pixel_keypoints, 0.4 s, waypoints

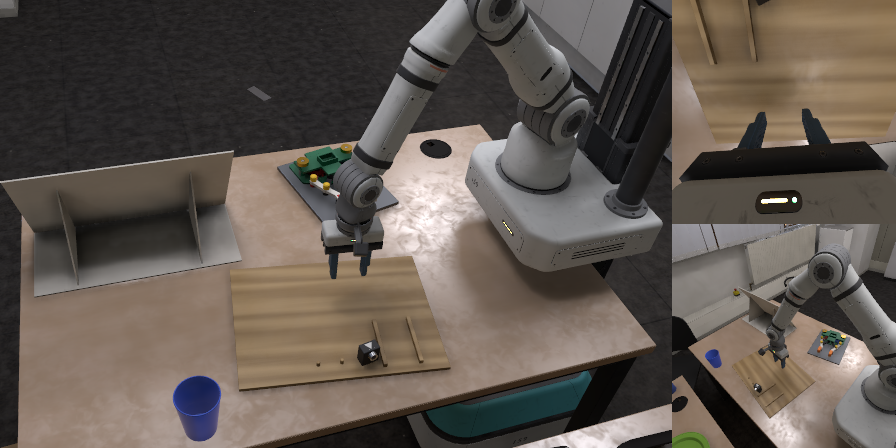R 25 91 1367, -7 73 68, -98 9 -19, 50. Base. Camera 1076, 6 -74 -67

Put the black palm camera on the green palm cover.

R539601421549658430516676420 B500500500
